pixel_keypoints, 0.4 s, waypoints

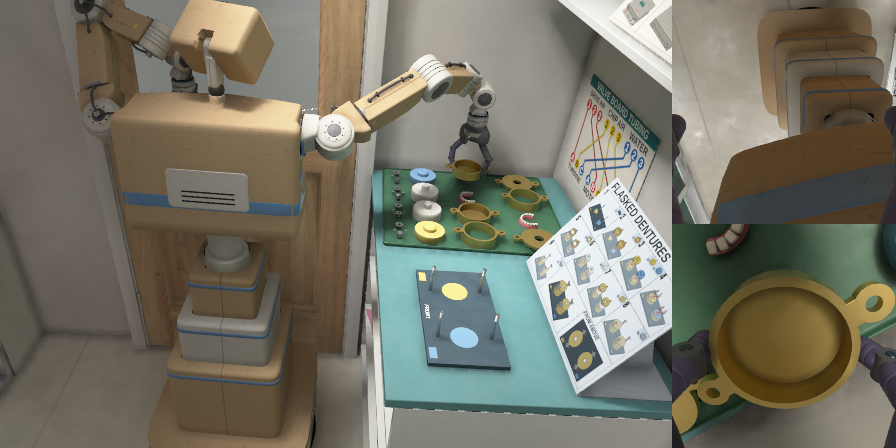R 406 -174 1739, -4 82 57, -77 -39 50, 86, tips 0 -51 146, 0 52 147. L -407 -235 1573, -4 82 57, 100 8 -3, 126, tips 0 75 146, 0 -74 147. Base. Camera 895, 4 -82 -57

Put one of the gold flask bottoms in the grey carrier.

R641354471647417473621402470t500518499i500475498 L349312500380376500328370500 B501500500
